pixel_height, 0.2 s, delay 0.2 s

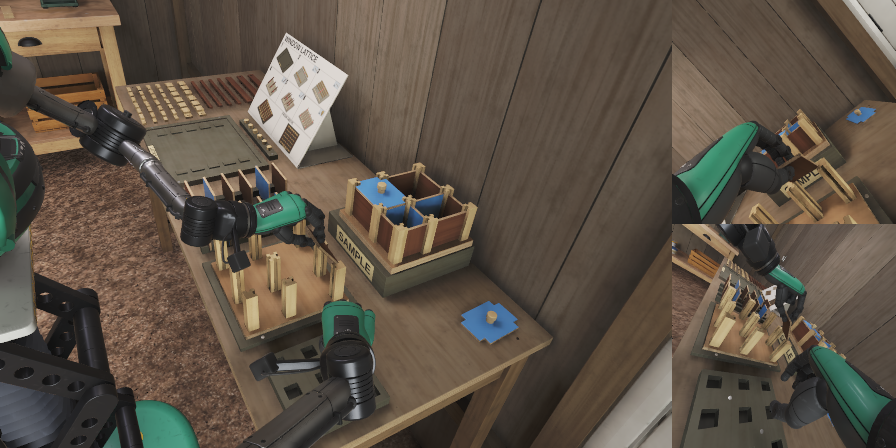R 34 591 458, 1 94 35, 1 -35 94, 19, tips 15 23 125, 15 71 125, 6 43 74, -10 41 66, -21 39 59. L -6 543 657, 51 80 32, -72 60 -35, 1, tips 15 -38 124, 24 -54 125, 6 -55 125, -10 -42 56, -22 -42 51. Base. Camera 703, 4 61 79, 100 -6 0

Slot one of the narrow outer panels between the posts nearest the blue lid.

R332341112500500500501t500500500i500500500m500500500l500500499 L312236159493500498499t501486495i498507497m500506497r500500500l501501500 B500500500
